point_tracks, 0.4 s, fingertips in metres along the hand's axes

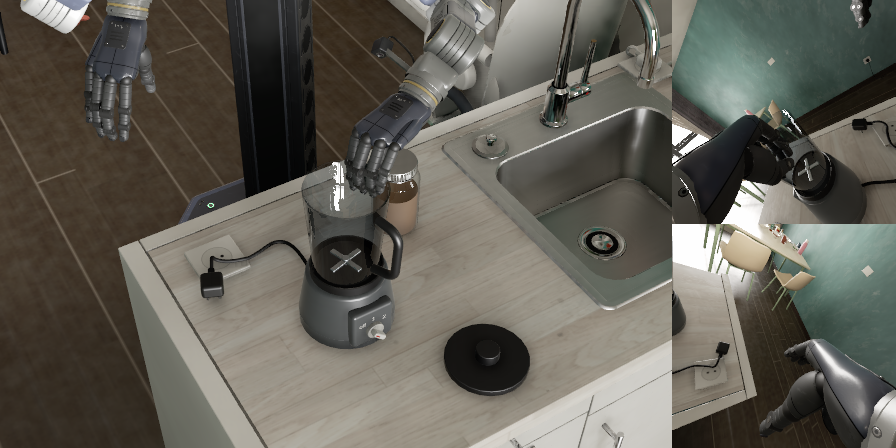R -301 -172 1493, 1 71 70, -26 68 -68, 96, tips 15 -12 123, 21 106 124, 4 106 125, -13 107 122, -28 104 102. L 38 -61 1440, -24 88 41, 63 -18 76, 0, tips 17 -40 123, 21 -56 125, 6 -50 125, -12 -53 122, -27 -63 109. Camera 1196, -1 -71 -70
0: (121.3, 40.7, 1.408)
1: (149.2, 85.1, 1.532)
2: (118.5, 131.9, 1.453)
3 thumb: (0.015, -0.012, 0.123)
4 index: (0.021, 0.106, 0.124)
5 middle: (0.004, 0.106, 0.125)
6 ring: (-0.013, 0.107, 0.122)
7 little: (-0.028, 0.104, 0.102)
10: (382.6, 103.6, 1.391)
11: (365.6, 179.9, 1.448)
12: (357.2, 182.0, 1.433)
13 thumb: (0.017, -0.040, 0.123)
14 index: (0.021, -0.056, 0.125)
15 middle: (0.006, -0.050, 0.125)
16 ring: (-0.012, -0.053, 0.122)
17 little: (-0.027, -0.063, 0.109)

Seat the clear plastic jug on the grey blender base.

0: (121.4, 40.8, 1.408)
1: (149.3, 85.2, 1.532)
2: (118.6, 132.0, 1.453)
10: (382.6, 104.9, 1.393)
11: (367.8, 180.4, 1.454)
12: (354.8, 183.6, 1.430)
13 thumb: (0.016, -0.030, 0.123)
14 index: (0.020, -0.066, 0.125)
15 middle: (0.006, -0.062, 0.125)
16 ring: (-0.012, -0.062, 0.122)
17 little: (-0.027, -0.072, 0.109)
